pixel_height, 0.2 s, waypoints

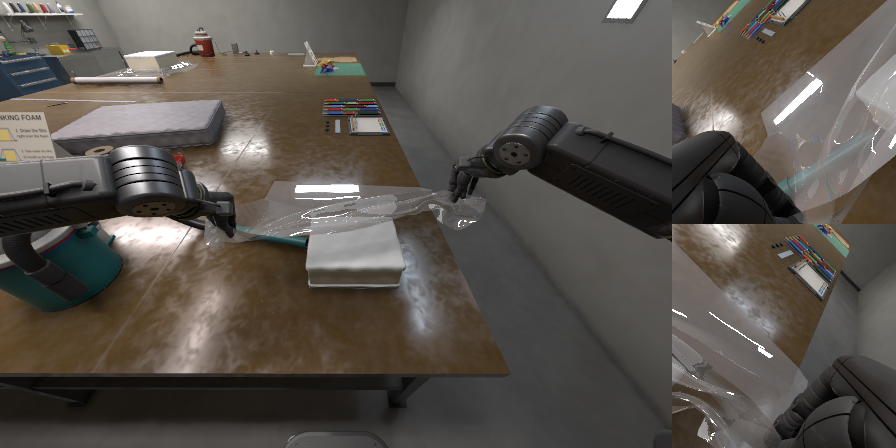R 276 312 429, 0 100 0, 1 0 100, 0, tips 12 32 106, 16 43 106, 4 42 107, -11 39 102, -23 40 92. L -218 328 333, 0 100 0, -1 0 -100, 0, tips 13 -31 106, 14 -41 105, 4 -40 106, -11 -38 102, -23 -40 92. Base. Head 0 43. Camera 569, 0 68 73, 100 0 0

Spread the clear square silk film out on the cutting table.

R452195256500500500500t503522492i500488496m501491496r500500500l500500500 L231228241500500499500t502479491i502511496m500506496l500499500 B445499500 E501500
